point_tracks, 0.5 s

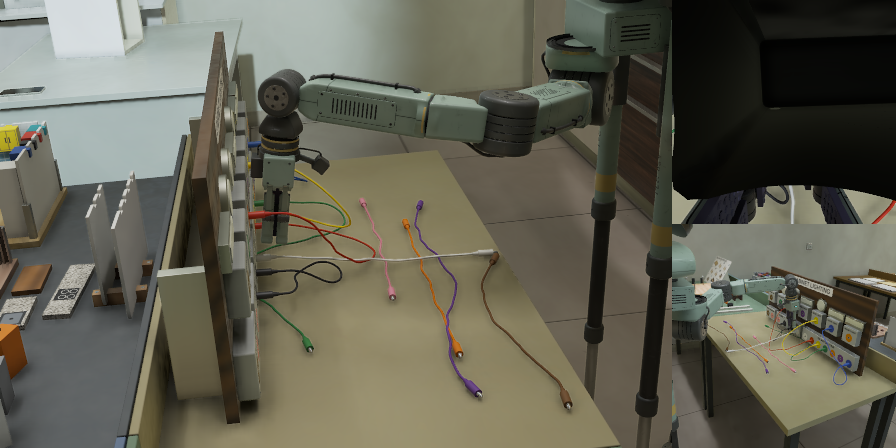R -107 10 1521, -8 91 39, -5 -40 92, 22. Base. Camera 723, -7 -91 -41
0: (277.8, 164.2, 1.474)
1: (273.7, 233.8, 1.502)
2: (273.9, 224.0, 1.540)
base: (0.000, 0.000, 0.000)

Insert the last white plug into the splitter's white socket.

0: (285.8, 110.4, 1.431)
1: (276.4, 180.7, 1.471)
2: (289.9, 172.4, 1.504)
